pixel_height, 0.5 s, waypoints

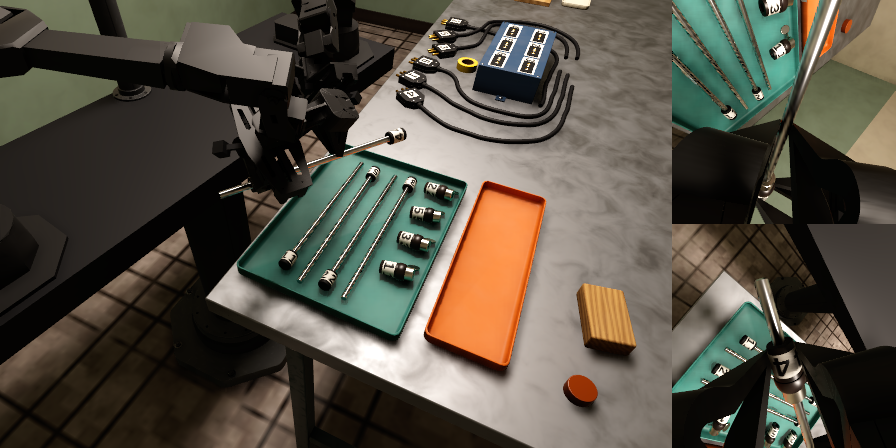R -95 410 481, -21 92 33, -47 -39 79, 22. L 8 409 553, 15 63 -76, 36 -75 -56, 9. Camera 587, 2 72 70, 100 -2 0

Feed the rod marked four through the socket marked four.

R273175176501500499490 L318154178500500500491
